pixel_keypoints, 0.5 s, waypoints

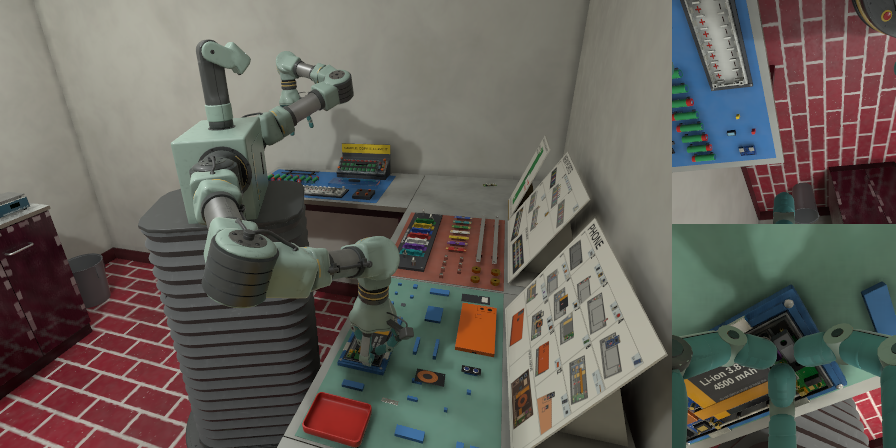R 77 276 873, 2 90 44, -99 9 -14, 11, tips 0 -14 132, 14 8 133, -10 4 133. L -170 -383 1645, 6 91 42, 4 41 -91, 142, tips 0 82 147, 71 -41 147, -71 -41 147. Base. Camera 1450, -6 -91 -42

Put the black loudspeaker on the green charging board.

R538625512541694504530696504t500500500i498499499m502501499 L454309500 B500500500
